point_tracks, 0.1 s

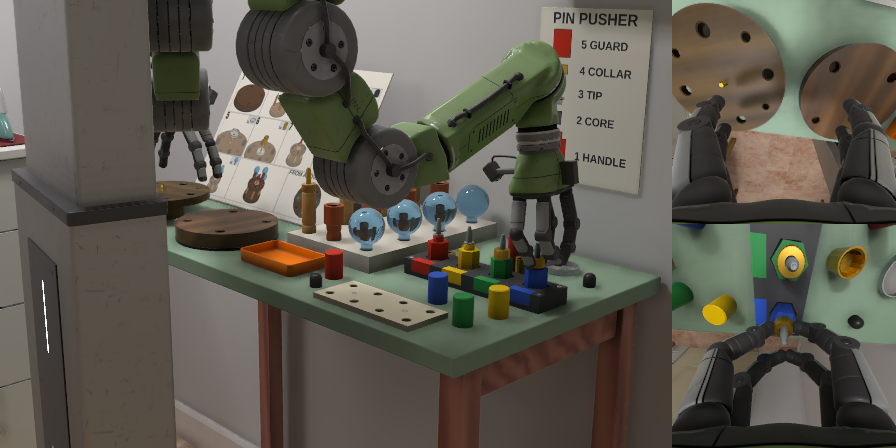R 295 46 1322, 11 98 16, 66 -19 73, 17, tips 18 -16 146, 18 16 147, -18 7 143, -18 -4 143. L -282 -103 1740, 0 97 25, 77 16 -62, 126, tips 18 74 147, 18 -74 147, -18 -74 147, -18 74 147. Base. Camera 448, 0 -97 -25
0: (539.9, 171.1, 1.304)
1: (540.2, 259.3, 1.309)
2: (553.2, 253.5, 1.336)
3: (0.018, -0.016, 0.146)
4: (0.018, 0.016, 0.147)
5: (-0.018, 0.007, 0.143)
6: (-0.018, -0.004, 0.143)
10: (178.3, 101.1, 1.710)
11: (208.3, 171.7, 1.695)
12: (154.9, 161.7, 1.785)
13: (0.018, 0.074, 0.147)
14: (0.018, -0.074, 0.147)
15: (-0.018, -0.074, 0.147)
16: (-0.018, 0.074, 0.147)
base: (0.000, 0.000, 0.000)

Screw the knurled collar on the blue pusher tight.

0: (539.6, 170.7, 1.304)
1: (535.6, 257.8, 1.314)
2: (548.9, 256.2, 1.322)
3: (0.018, 0.001, 0.139)
4: (0.018, -0.007, 0.136)
5: (-0.018, -0.007, 0.136)
6: (-0.018, 0.010, 0.136)
